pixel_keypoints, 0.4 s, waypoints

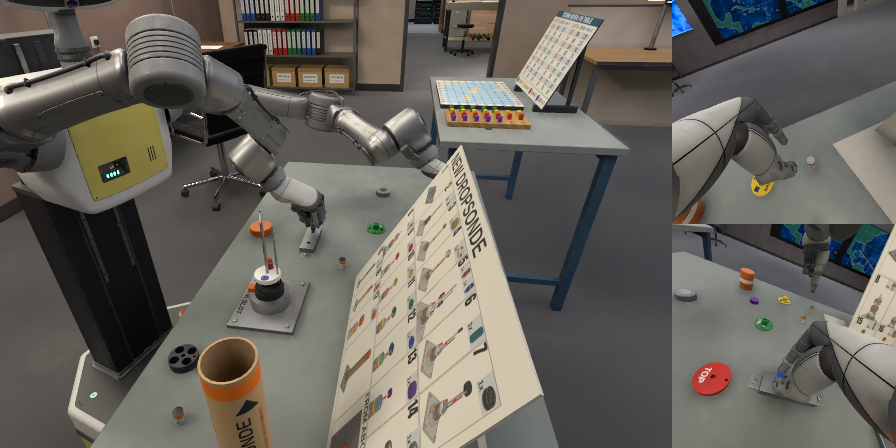R -59 -2 1019, 13 70 70, 94 13 -31, 0, tips 17 38 134, 18 62 135, 7 47 76, -11 44 68. L 254 1 899, -2 97 23, -99 -5 16, 17, tips 15 -28 134, 17 -74 135, 7 -47 80, -11 -43 71. Base. Camera 566, -1 -86 -52

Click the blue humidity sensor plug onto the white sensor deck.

R471416440t502522492i504478490m500500495r500501495 L616419500605499499618500500t500501500i500500500m500500500r500500500
